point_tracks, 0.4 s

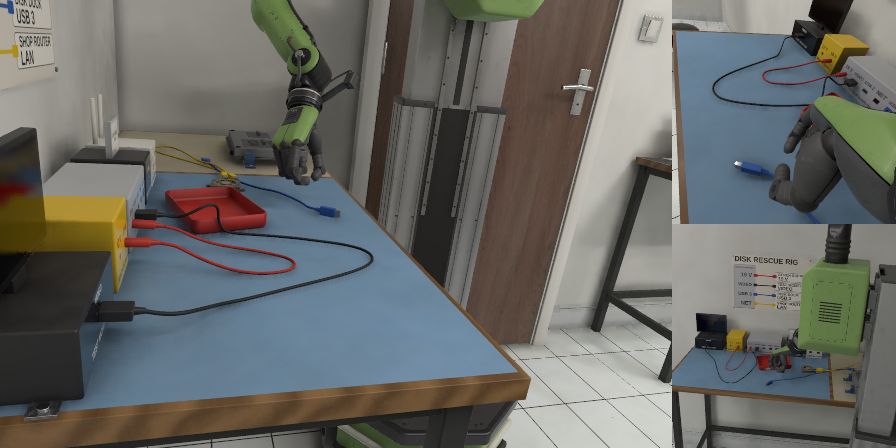R -44 -67 855, 22 95 23, -48 31 -82, 7, tips 18 31 107, 18 63 108, 7 43 74, -10 40 66. Base. Camera 268, 10 -94 -33
0: (293.5, 115.3, 0.828)
1: (313.8, 182.5, 0.866)
2: (305.8, 186.2, 0.844)
3: (0.018, 0.031, 0.107)
4: (0.018, 0.063, 0.108)
5: (0.007, 0.043, 0.074)
6: (-0.010, 0.040, 0.066)
base: (0.000, 0.000, 0.000)

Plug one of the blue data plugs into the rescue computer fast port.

0: (307.0, 131.4, 0.823)
1: (324.0, 200.4, 0.851)
2: (317.7, 202.9, 0.827)
3: (0.017, 0.031, 0.106)
4: (0.018, 0.062, 0.108)
